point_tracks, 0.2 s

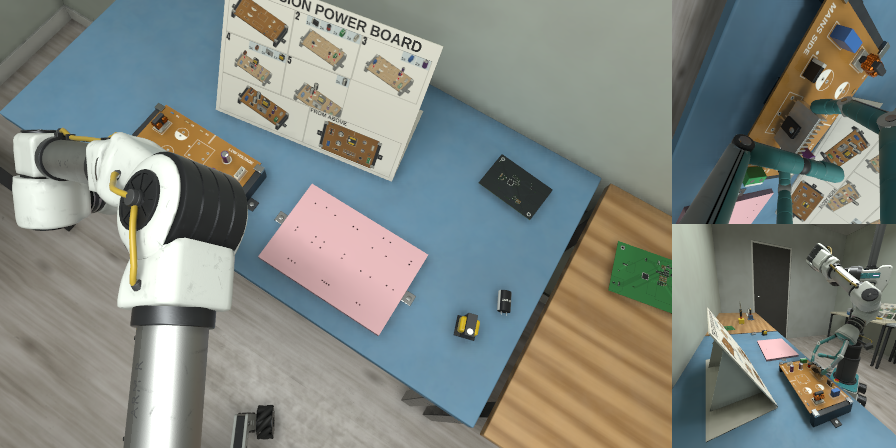R -323 -88 1001, 32 -19 93, 45 -83 -33, 73, tips 0 54 154, 34 19 199, -31 19 200. Base. Camera 983, 3 -34 -94
0: (128.0, 186.2, 0.889)
1: (162.4, 198.6, 1.016)
2: (178.6, 157.6, 0.985)
3: (0.000, 0.054, 0.154)
4: (0.034, 0.019, 0.199)
5: (-0.031, 0.019, 0.200)
base: (0.000, 0.000, 0.000)

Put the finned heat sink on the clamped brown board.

0: (128.5, 186.4, 0.890)
1: (164.0, 195.6, 1.015)
2: (177.7, 161.3, 0.989)
4: (0.030, 0.018, 0.199)
5: (-0.026, 0.018, 0.199)
